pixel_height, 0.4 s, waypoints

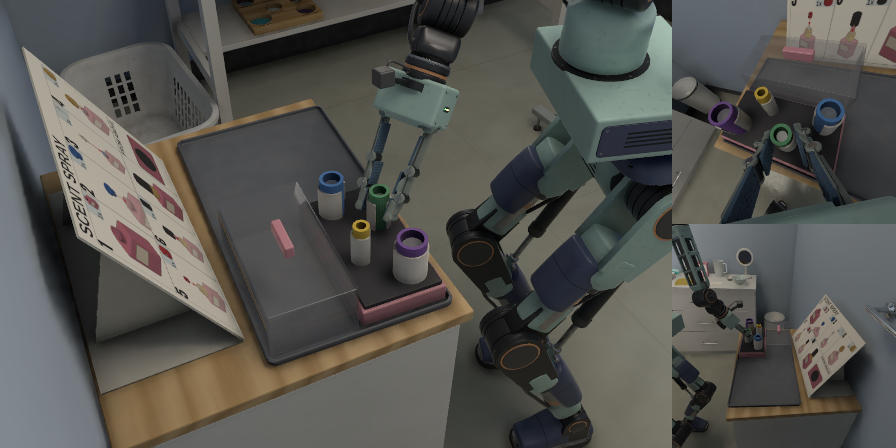R 42 721 793, -34 80 -50, -82 0 57, 34. Camera 803, -2 69 72, 100 3 0

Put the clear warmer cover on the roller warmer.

R379200082500500500515
